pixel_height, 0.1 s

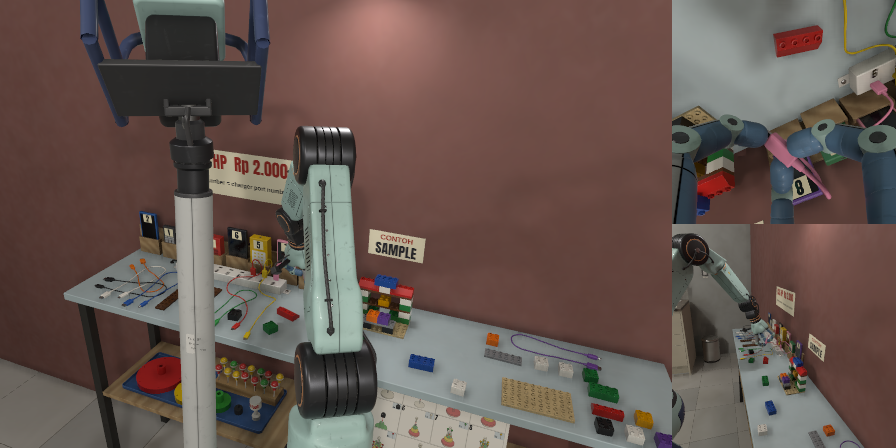R -62 675 1193, 8 90 43, -28 -39 88, 17, tips 0 -23 136, 12 4 129, -12 5 129. Base. Camera 829, 1 39 92, 100 -4 0

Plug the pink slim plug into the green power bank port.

R306265171512521510485t500501500i491498495m508498495
